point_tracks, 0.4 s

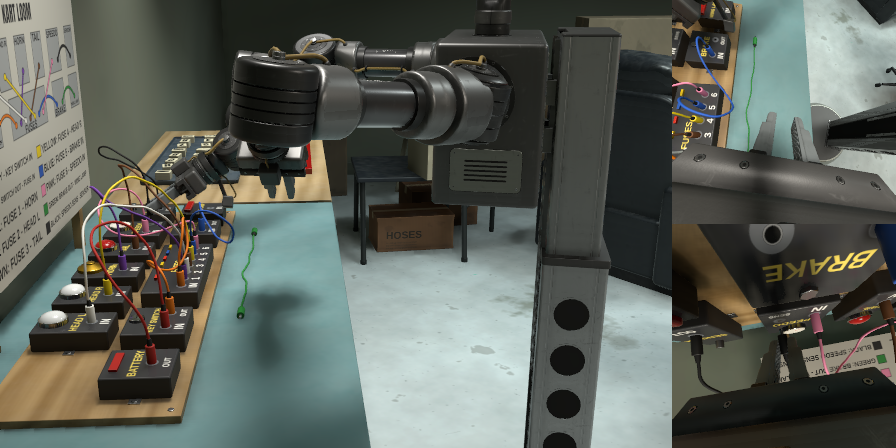R -385 -39 1645, -82 57 1, 19 29 -94, 12. L -97 -59 1383, 9 54 84, 99 3 -13, 23. Base. Camera 536, -1 -95 -30
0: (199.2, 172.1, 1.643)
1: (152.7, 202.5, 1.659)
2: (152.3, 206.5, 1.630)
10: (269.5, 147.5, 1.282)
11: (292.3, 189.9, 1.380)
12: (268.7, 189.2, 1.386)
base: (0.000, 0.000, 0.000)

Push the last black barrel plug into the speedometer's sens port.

0: (198.9, 178.8, 1.647)
1: (152.5, 209.8, 1.658)
2: (152.2, 212.4, 1.639)
10: (269.5, 147.6, 1.282)
11: (292.3, 189.9, 1.380)
12: (268.7, 189.2, 1.386)
